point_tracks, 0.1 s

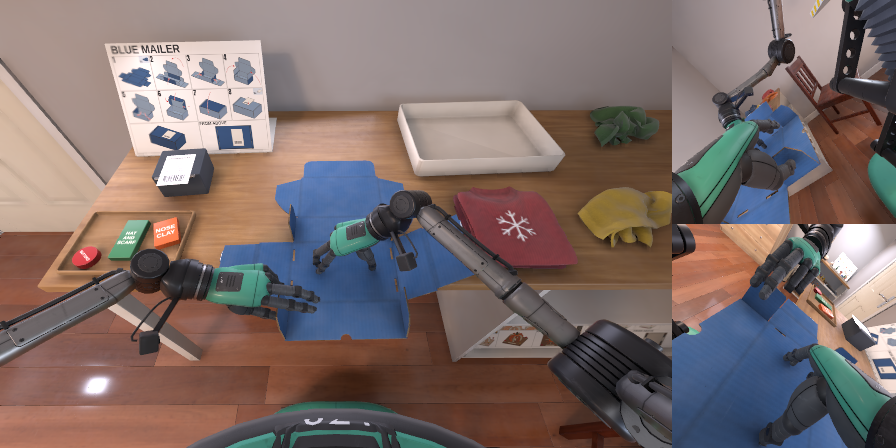R 21 95 651, -3 61 79, -100 0 -4, 96, tips 15 -13 122, 24 106 124, 6 106 125, -10 40 66, -21 39 60. L -110 165 547, 42 55 72, -91 26 34, 67, tips 21 -43 122, 24 -123 116, 4 -127 121, -10 -40 66, -21 -39 60. Base. Head 0 49. Camera 585, 0 -62 -79
0: (348.0, 234.8, 0.555)
1: (370.2, 265.7, 0.653)
2: (318.3, 265.7, 0.648)
3: (0.015, -0.013, 0.122)
4: (0.024, 0.106, 0.124)
5: (0.006, 0.106, 0.125)
6: (-0.010, 0.040, 0.066)
7: (-0.021, 0.039, 0.060)
10: (233.4, 286.2, 0.460)
11: (257.6, 314.6, 0.561)
12: (296.4, 307.4, 0.532)
13: (0.021, -0.043, 0.122)
14: (0.024, -0.123, 0.116)
15: (0.004, -0.127, 0.121)
16: (-0.010, -0.040, 0.066)
17: (-0.021, -0.039, 0.060)
base: (0.000, 0.000, 0.000)
head: (0.000, 0.852)

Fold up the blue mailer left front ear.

0: (346.2, 239.4, 0.568)
1: (370.0, 269.5, 0.663)
2: (318.9, 270.2, 0.662)
3: (0.014, -0.008, 0.123)
5: (0.004, 0.111, 0.126)
10: (247.7, 284.0, 0.460)
11: (268.0, 313.3, 0.561)
12: (307.0, 306.5, 0.534)
13: (0.021, -0.046, 0.121)
15: (0.004, -0.126, 0.121)
17: (-0.021, -0.038, 0.060)
head: (-0.001, 0.849)
